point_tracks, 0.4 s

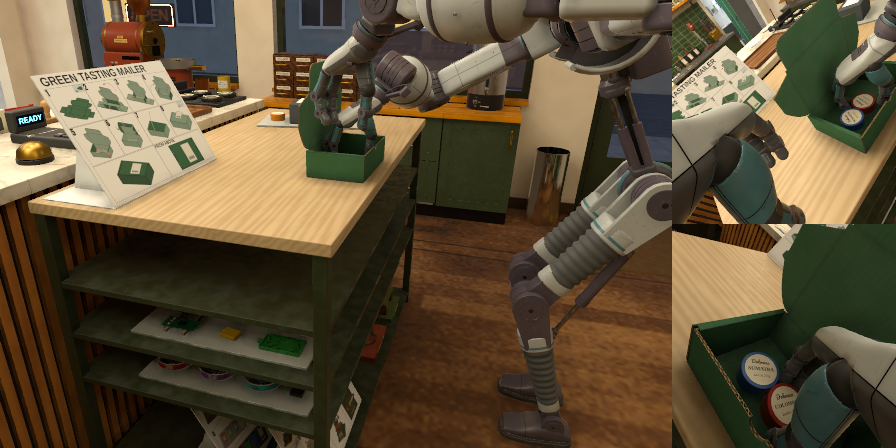R 42 -179 1335, -2 92 38, -99 5 -16, 60, tips 21 18 153, 30 98 155, 5 99 154. L 21 -219 1020, -1 92 39, 74 27 -62, 64, tips 21 -15 153, 30 -100 154, 5 -100 154. Base. Camera 1240, 1 -92 -39
0: (351.9, 112.0, 1.289)
1: (364.8, 156.4, 1.342)
2: (335.8, 157.1, 1.329)
3: (0.021, 0.018, 0.153)
4: (0.030, 0.098, 0.155)
5: (0.005, 0.099, 0.154)
10: (346.1, 56.0, 0.973)
11: (360.8, 119.9, 0.994)
12: (330.3, 114.4, 1.046)
13: (0.021, -0.015, 0.153)
14: (0.030, -0.100, 0.154)
15: (0.005, -0.100, 0.154)
base: (0.000, 0.000, 0.000)

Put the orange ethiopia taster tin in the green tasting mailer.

0: (354.5, 82.4, 1.264)
1: (367.7, 128.8, 1.317)
2: (338.1, 129.3, 1.304)
4: (0.030, 0.099, 0.155)
